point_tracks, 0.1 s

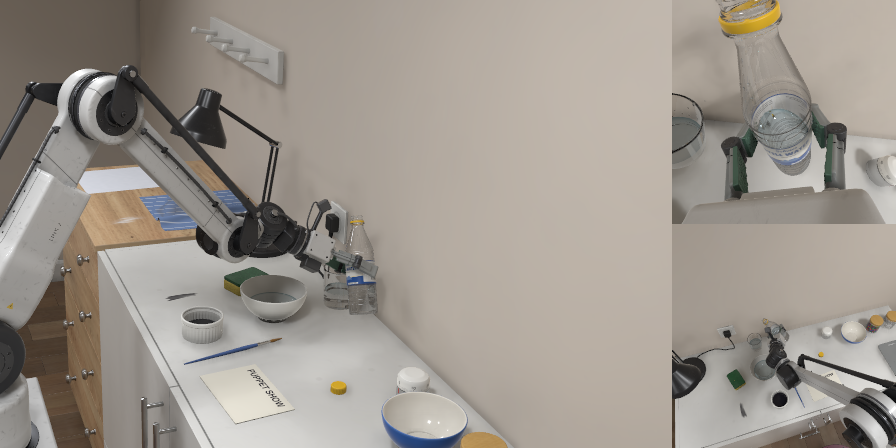R 63 105 1950, 85 41 32, 42 -16 -90, 56. Camera 925, 6 -93 -36
0: (316.7, 249.1, 1.911)
1: (356.5, 273.3, 1.984)
2: (372.2, 269.5, 1.916)

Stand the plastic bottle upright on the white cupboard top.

0: (317.8, 252.3, 1.898)
1: (357.9, 275.2, 1.971)
2: (373.0, 273.1, 1.907)
